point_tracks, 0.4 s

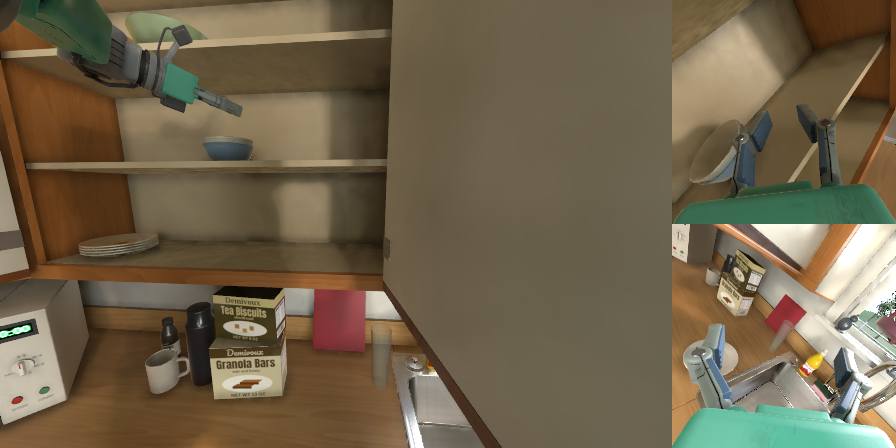R 285 248 307, -58 -7 81, 76 -40 51, 116. L -237 -264 518, 65 6 76, 66 44 -60, 34. Base. Camera 625, 0 -99 -17
0: (717.4, 498.4, 0.210)
1: (529.1, 451.7, 0.273)
2: (557.7, 368.8, 0.342)
10: (168.1, 79.1, 0.427)
11: (236.2, 109.3, 0.502)
12: (227.0, 106.0, 0.534)
base: (0.000, 0.000, 0.000)

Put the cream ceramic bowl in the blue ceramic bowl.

done
